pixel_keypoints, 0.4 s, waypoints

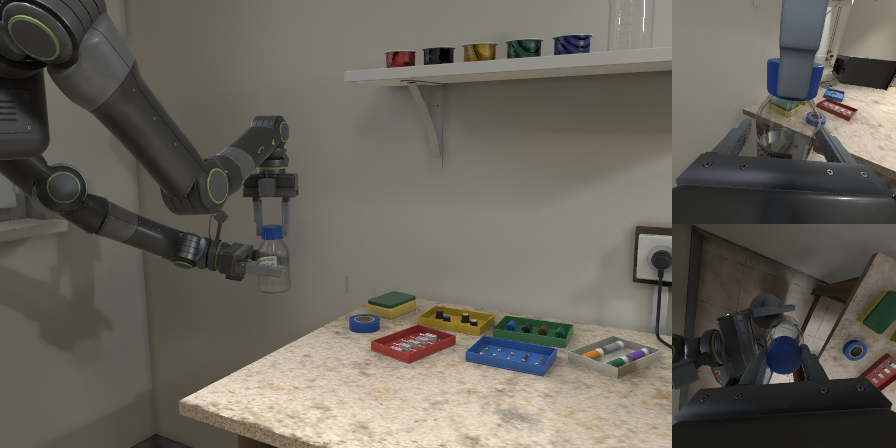R -137 12 1303, 1 99 17, 99 1 -12, 46. L -122 92 1316, 99 16 -5, -8 16 -98, 92. Camera 1122, -2 -99 -16

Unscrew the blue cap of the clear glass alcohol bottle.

R434423500423506499449506500 L390547499
